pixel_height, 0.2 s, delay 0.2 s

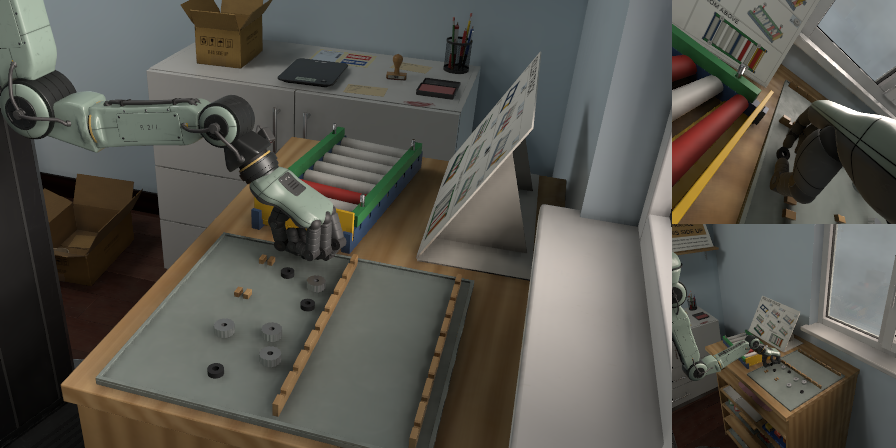R -22 653 1029, 5 100 -2, 91 -5 -42, 10, tips 22 34 129, 24 74 130, 8 52 87, -14 48 77. Base. Camera 668, 2 49 87, 100 -4 0

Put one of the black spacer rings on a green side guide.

R307242046500500500499t500501500i500500500m500500500r500500501 B500500500
